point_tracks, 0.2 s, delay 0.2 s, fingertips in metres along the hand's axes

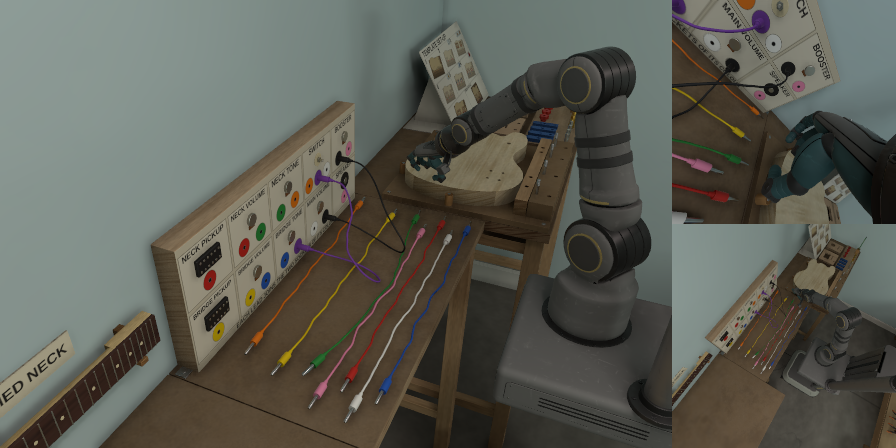R 211 -112 1367, 13 66 74, -70 -47 53, 24, tips 13 14 90, 13 64 91, 5 36 62. Base. Camera 797, -2 -84 -53
0: (424.9, 135.0, 1.278)
1: (433.0, 178.7, 1.355)
2: (418.2, 170.7, 1.379)
3 thumb: (0.013, 0.014, 0.090)
4 index: (0.013, 0.064, 0.091)
5 middle: (0.005, 0.036, 0.062)
base: (0.000, 0.000, 0.000)

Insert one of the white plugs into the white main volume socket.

0: (441.8, 176.6, 1.273)
1: (453.6, 208.7, 1.365)
2: (435.9, 203.4, 1.382)
